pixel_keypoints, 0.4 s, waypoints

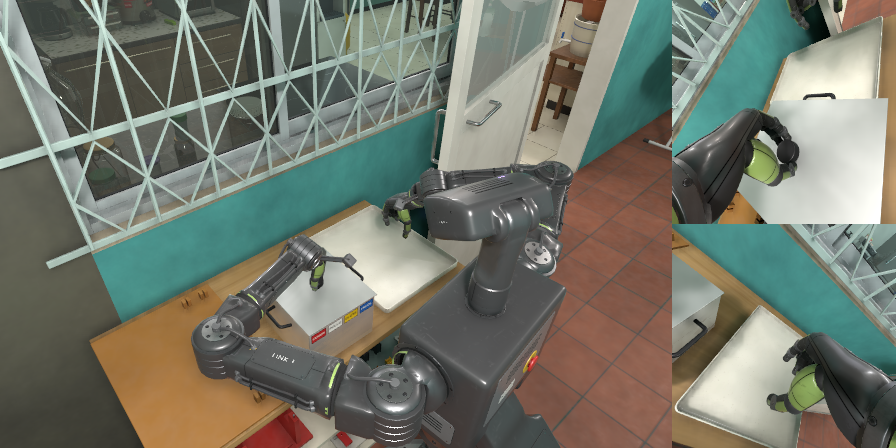R 174 11 1390, 2 79 61, -63 -47 62, 38, tips 15 10 125, 15 83 125, 6 44 74, -10 40 66, -21 39 60. L -52 149 1266, -4 77 64, -12 63 -76, 30, tips 14 -24 124, 24 -69 125, 6 -68 125, -10 -43 56, -22 -41 51. Base. Camera 1089, -1 -78 -62

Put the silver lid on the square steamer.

R561453500565510502552498498t500500500i500500500m500500499r500500500l500500500 L480534503478591507480577498t502492499i500505499m500504499r500500500l501500501 B500500500
